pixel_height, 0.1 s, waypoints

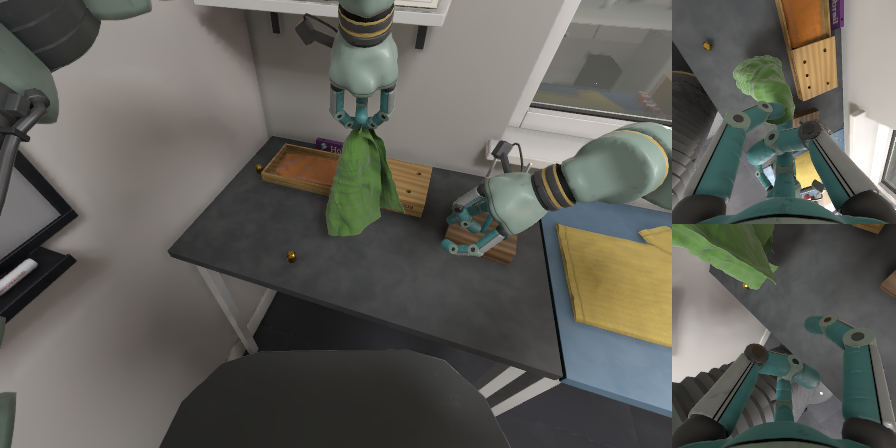R 191 384 352, -61 74 28, 69 67 -27, 48, tips 0 28 102, 30 17 147, -30 17 147. L 40 239 447, 5 93 37, 6 -37 93, 14, tips 0 -29 103, 8 -3 146, -8 -3 146. Base. Head -1 47. Camera 565, 0 74 68, 100 0 0

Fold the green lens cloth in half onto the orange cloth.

R447224175501504512499t500500500i500500500m500501500 L360118326500472500486t500500499i497501499m504501498 B500500500 E500499
